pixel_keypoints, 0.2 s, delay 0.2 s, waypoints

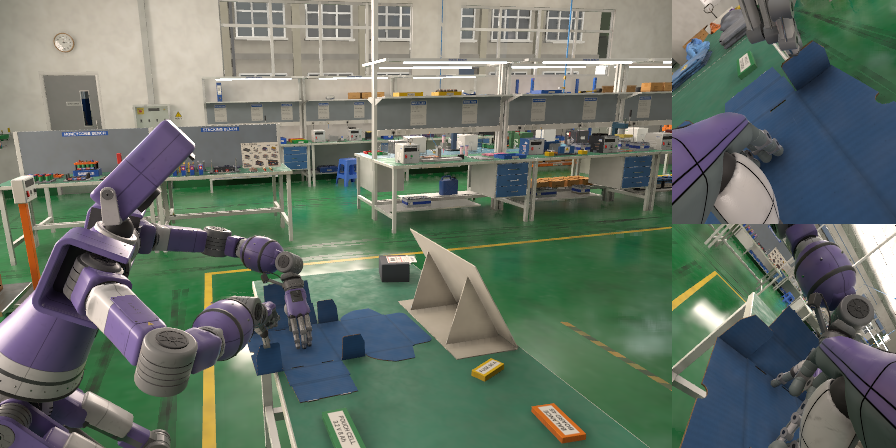R -180 303 1333, 28 79 54, -6 -55 83, 30, tips 16 16 107, 16 78 108, 6 43 74, -10 40 66. L -121 336 1462, 4 97 23, -29 -20 93, 96, tips 15 12 123, 21 -107 124, 4 -110 124, -12 -107 121. Base. Camera 691, -2 -97 -24

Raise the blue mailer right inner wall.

R444627422459693411461670422t500500500i500500499m500500500r500500500 L457616504454660502462683509t505497501i500501500m501520503r500501500 B500500500
